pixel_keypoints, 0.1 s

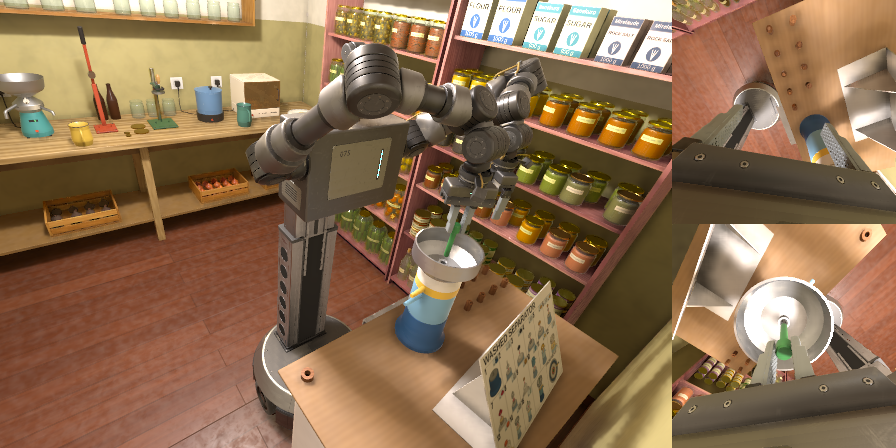R 289 8 840, -10 83 55, -99 -7 -8, 21. L 455 -58 1047, -10 83 55, 7 56 -83, 110. Base. Camera 1685, 11 -83 -55

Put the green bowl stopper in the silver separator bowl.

R631448513622514512610512513 L664415500
